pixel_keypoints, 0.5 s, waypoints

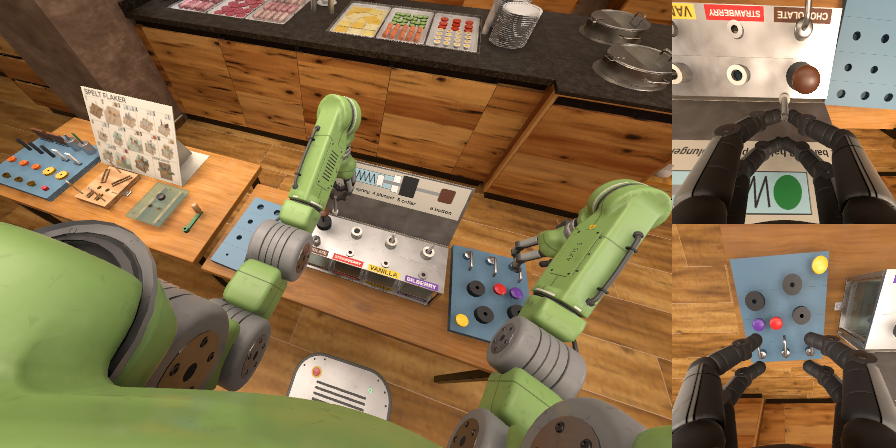R 494 106 645, 0 54 84, -95 -27 18, 46, tips 18 -31 147, 18 31 146, -18 31 146, -18 -31 146. L 5 -95 759, 0 54 84, -95 -27 17, 3, tips 18 10 145, 18 -9 146, -18 -6 145, -18 3 146. Base. Camera 835, 0 -55 -84

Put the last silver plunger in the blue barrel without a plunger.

R729527500709568499677554501t500500499i500501500m500501500r500499500 L530422477524465479528466481t500476486i500535477m500534476r500465474 B499500500
